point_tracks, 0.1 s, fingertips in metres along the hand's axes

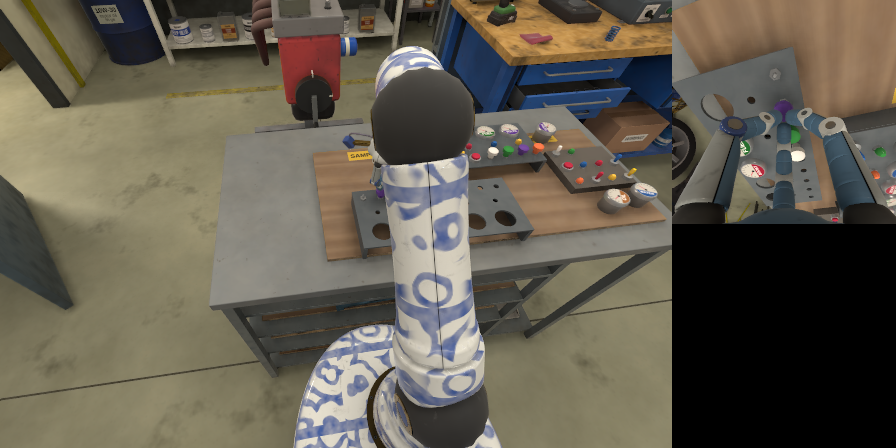R 117 -103 786, 0 61 79, 61 -63 48, 6, tips 0 -11 146, 10 5 146, -9 5 146. Base. Camera 1542, 0 -60 -80
0: (388.8, 142.5, 0.691)
1: (379.2, 184.5, 0.780)
2: (384.8, 178.6, 0.793)
3 thumb: (0.000, -0.011, 0.146)
4 index: (0.010, 0.005, 0.146)
5 middle: (-0.009, 0.005, 0.146)
base: (0.000, 0.000, 0.000)

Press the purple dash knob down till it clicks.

0: (388.4, 144.4, 0.695)
1: (378.9, 186.1, 0.784)
2: (384.6, 180.0, 0.797)
4 index: (0.010, 0.005, 0.147)
5 middle: (-0.009, 0.006, 0.147)
